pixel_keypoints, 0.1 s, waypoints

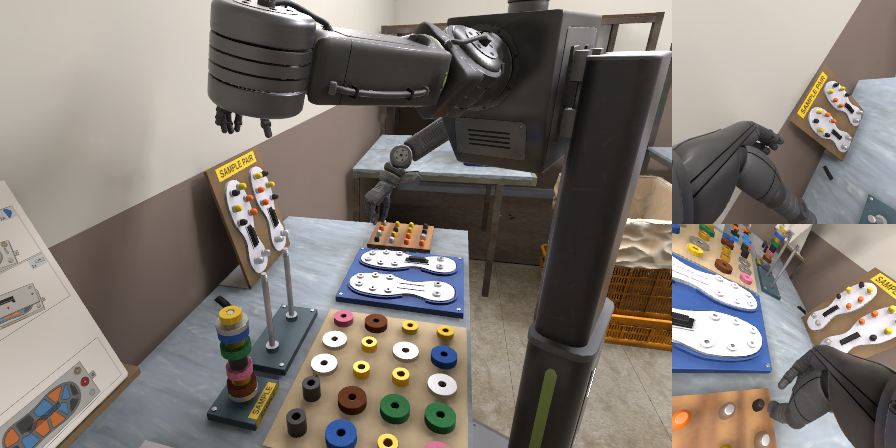R 129 -11 1236, 4 92 40, -83 25 -49, 9, tips 13 23 104, 13 54 105, 5 36 62, -8 34 55, -18 33 50. L -161 -177 764, 3 92 40, 76 24 -61, 81, tips 13 10 103, 18 -89 104, 3 -90 105, -11 -90 102, -24 -88 86. Base. Camera 572, -3 -92 -40

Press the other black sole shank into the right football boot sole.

R540436502545491504535495500t500498501i500503501m500500500r500500500l500500501 L407256500432362500398355500 B500500500
